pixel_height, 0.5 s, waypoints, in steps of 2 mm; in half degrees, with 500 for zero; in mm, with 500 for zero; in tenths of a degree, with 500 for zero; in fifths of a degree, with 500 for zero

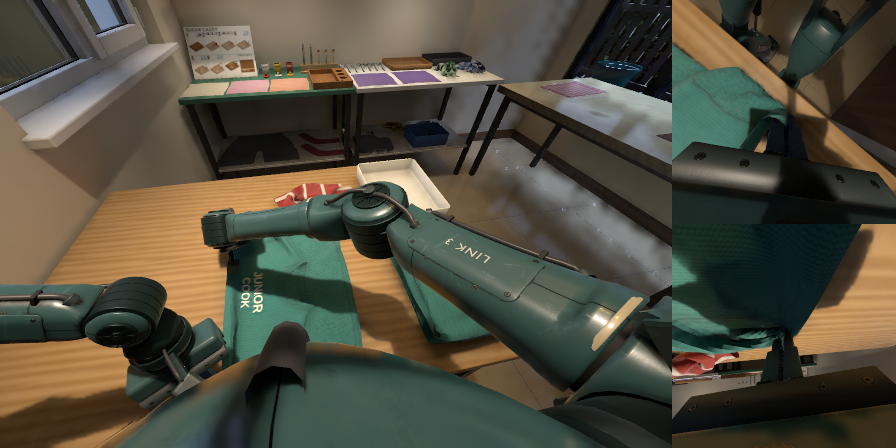R -267 477 448, -24 69 68, -92 6 -39, 4. L -201 471 77, 18 96 -21, -79 2 -61, 3. Base. Head -10 46. Camera 1307, 0 72 69, 100 0 0

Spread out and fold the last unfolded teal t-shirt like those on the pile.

R237226415500500500510 L212389418499500500506 B500500500
